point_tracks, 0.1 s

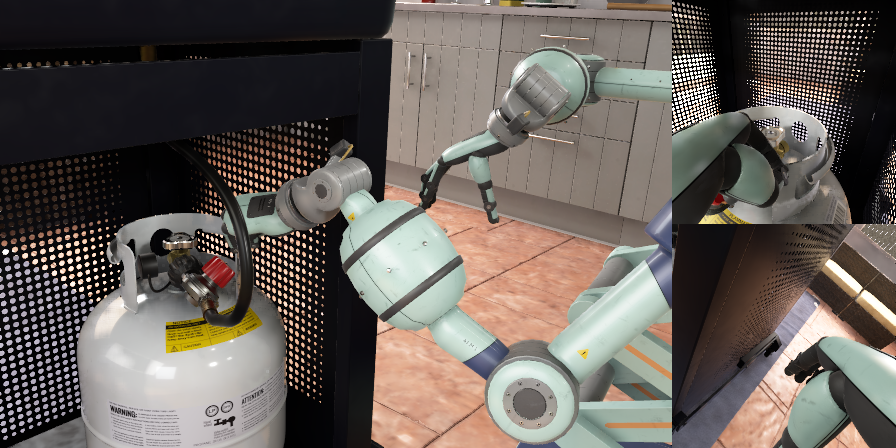R 195 -24 1050, -3 95 32, -83 -20 52, 96, tips 15 -12 123, 21 106 124, 4 106 125, -13 107 122. L -121 27 944, -13 54 83, 99 17 4, 0, tips 19 -62 114, 14 -73 127, 7 -45 62, -10 -43 56. Camera 922, 3 -95 -32
0: (464.0, 133.8, 1.011)
1: (491.8, 215.2, 1.020)
2: (424.5, 201.4, 1.080)
3: (0.015, -0.012, 0.123)
4: (0.021, 0.106, 0.124)
5: (0.004, 0.106, 0.125)
6: (-0.013, 0.107, 0.122)
10: (252.6, 194.0, 0.844)
11: (257.6, 243.2, 0.945)
12: (243.8, 240.9, 0.944)
13: (0.019, -0.062, 0.114)
14: (0.014, -0.073, 0.127)
15: (0.007, -0.045, 0.062)
16: (-0.010, -0.043, 0.056)

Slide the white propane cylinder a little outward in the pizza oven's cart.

0: (464.7, 133.4, 1.011)
1: (492.4, 214.8, 1.020)
2: (425.0, 200.9, 1.080)
10: (259.3, 194.4, 0.842)
11: (264.6, 243.9, 0.943)
12: (250.4, 241.6, 0.942)
13: (0.019, -0.071, 0.108)
14: (0.024, -0.022, 0.104)
16: (-0.010, -0.042, 0.056)
